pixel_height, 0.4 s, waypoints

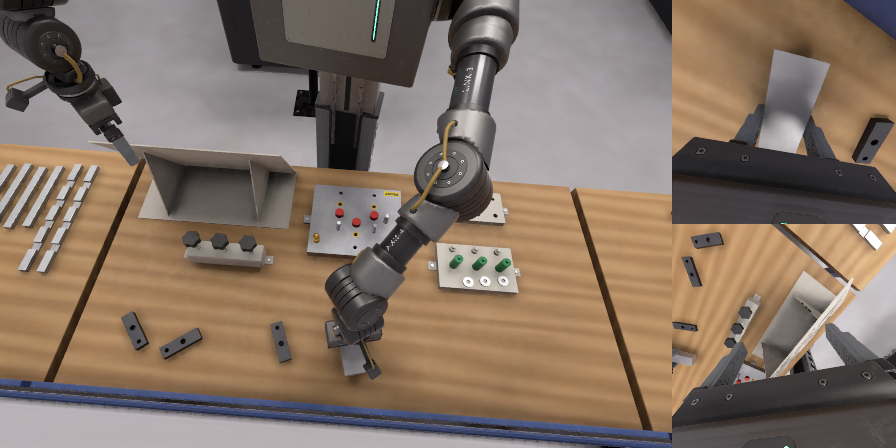R -407 525 465, 0 100 0, -67 0 74, 110. L 58 824 149, 0 100 0, -99 0 -16, 51. Base. Camera 857, 3 88 48, 100 -3 0

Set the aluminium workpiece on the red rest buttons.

R117138333500500500500 L352293073500441500490
